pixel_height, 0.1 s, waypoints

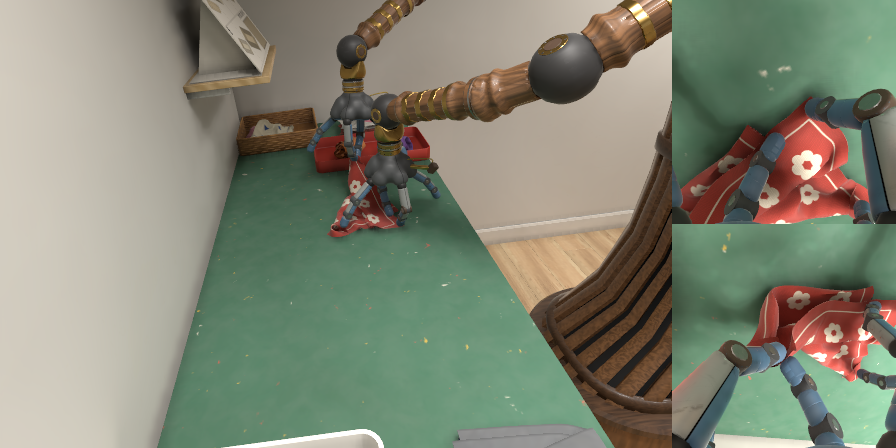R 3 518 1205, -5 99 -13, -35 -14 -93, 0, tips 0 -11 179, 141 0 160, -1 8 176, -140 0 160. L 88 625 1044, 0 100 1, 38 1 -92, 36, tips 0 43 179, 139 0 161, 0 -12 179, -140 0 160. Base. Camera 644, -5 52 85, 99 10 0

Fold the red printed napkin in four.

R355154126500500500501t500505497i500500500m500491495r501500500 L391213016500500500499t500495499i501500499m500500500r501500500 B500499500
